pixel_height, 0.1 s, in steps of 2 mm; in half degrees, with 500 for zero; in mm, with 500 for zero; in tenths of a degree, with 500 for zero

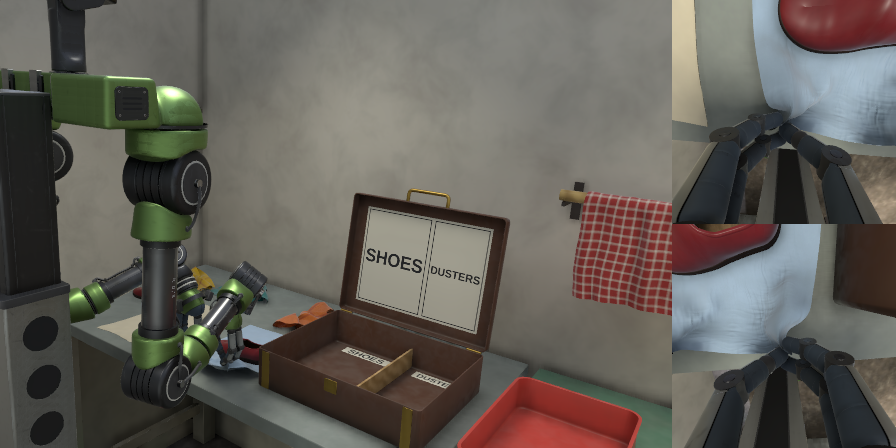R -245 685 1364, 0 100 0, 81 0 -58, 0, tips 0 -4 145, 12 7 146, -12 2 146. L -358 692 1458, 0 100 1, 81 1 -58, 0, tips 0 3 145, 12 -10 147, -12 -3 146. Base. Camera 1532, 1 23 97, 100 -5 0

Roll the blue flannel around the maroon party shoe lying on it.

R225356424500500500501t500512494i500489496m500493497 L189341421t500487494i500510496m500508496 B500500500
